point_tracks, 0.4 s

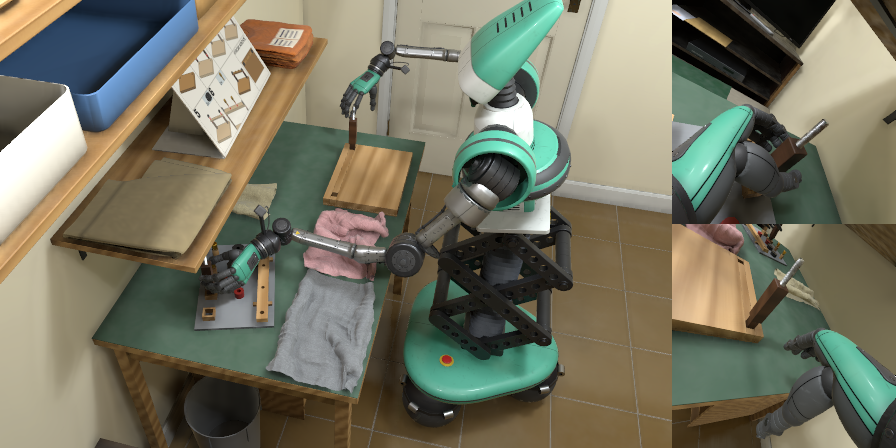R 87 -388 2204, -14 81 57, -70 33 -64, 96, tips 15 -12 123, 21 104 125, 4 107 125, -12 107 121, -28 104 102. L -329 121 1621, -97 21 13, -5 -67 75, 39, tips 15 -19 125, 21 -73 126, 4 -74 125, -12 -75 121, -28 -77 109. Base. Camera 1286, 0 -74 -67
0: (366.1, 77.7, 2.136)
1: (371.4, 106.9, 2.242)
2: (348.8, 114.2, 2.167)
3: (0.015, -0.012, 0.123)
4: (0.021, 0.104, 0.125)
5: (0.004, 0.107, 0.125)
6: (-0.012, 0.107, 0.121)
7: (-0.028, 0.104, 0.102)
10: (250.4, 260.9, 1.606)
11: (206.6, 262.4, 1.643)
12: (204.1, 279.2, 1.599)
13: (0.015, -0.019, 0.125)
14: (0.021, -0.073, 0.126)
15: (0.004, -0.074, 0.125)
16: (-0.012, -0.075, 0.121)
17: (-0.028, -0.077, 0.109)
base: (0.000, 0.000, 0.000)

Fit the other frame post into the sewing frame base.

4: (0.021, 0.106, 0.124)
7: (-0.029, 0.104, 0.102)
10: (250.4, 260.8, 1.606)
11: (206.3, 264.3, 1.638)
12: (204.4, 276.9, 1.605)
13: (0.015, -0.027, 0.125)
14: (0.021, -0.063, 0.126)
15: (0.004, -0.066, 0.125)
16: (-0.012, -0.067, 0.121)
17: (-0.028, -0.070, 0.109)
